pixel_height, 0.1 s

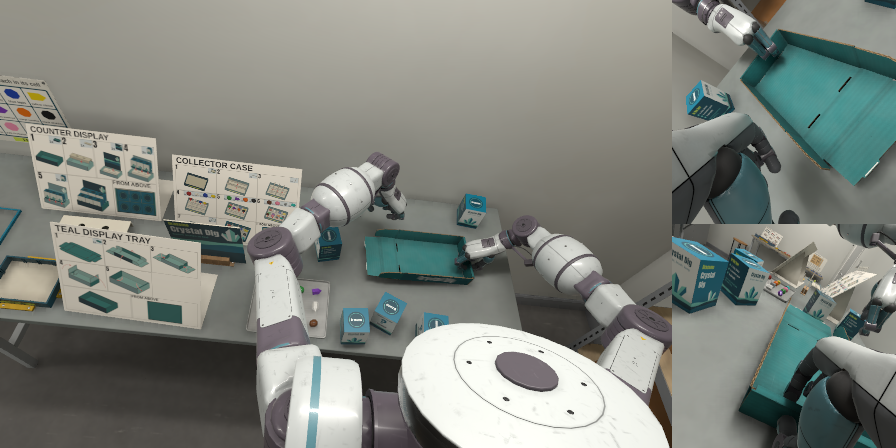R 578 1245 725, -12 99 -6, -99 -12 6, 0, tips 23 42 132, 28 67 135, 9 56 76. L 263 1159 884, -29 92 25, -93 -33 13, 32, tips 24 -22 136, 24 -94 138, 8 -54 93. Base. Camera 1269, 8 81 58, 100 -9 0

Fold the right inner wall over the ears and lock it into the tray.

R464267023t502509497i501491494m500499502 L378212109500500500500t500500500i500500500m500500500 B500500500
